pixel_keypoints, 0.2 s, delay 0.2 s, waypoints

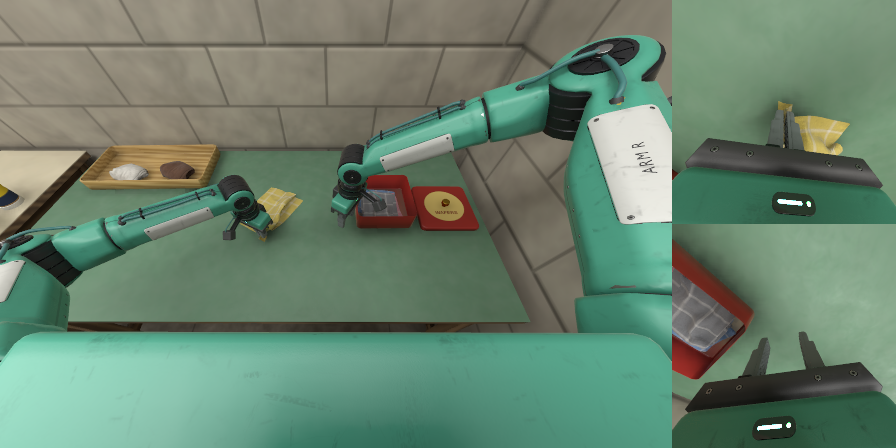R 31 -19 682, -6 55 83, -55 68 -49, 44. L -247 31 747, 3 52 85, -89 -37 27, 3. Base. Head 0 54. Camera 666, 0 -58 -81

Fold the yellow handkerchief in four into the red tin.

R509460499510487500500509498 L411508444424534451426537453 B500501500
